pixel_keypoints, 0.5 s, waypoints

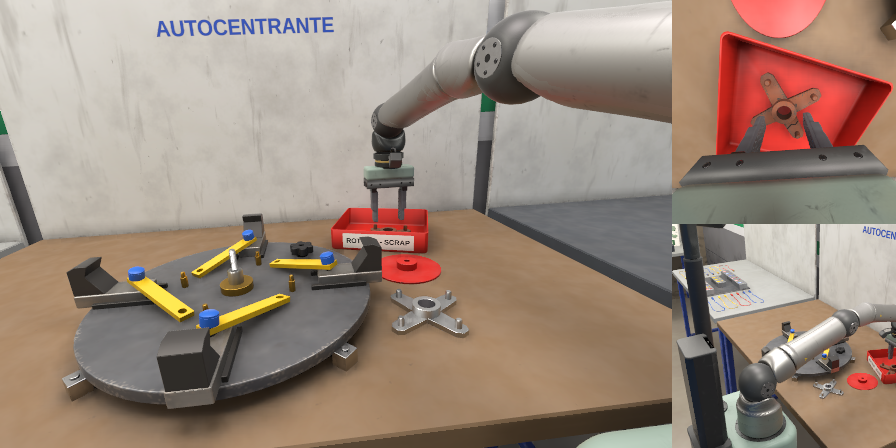R 128 -21 804, 5 95 30, -99 7 -9, 54. Camera 287, -5 -95 -30

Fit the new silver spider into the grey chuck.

R556406400572487390539486418
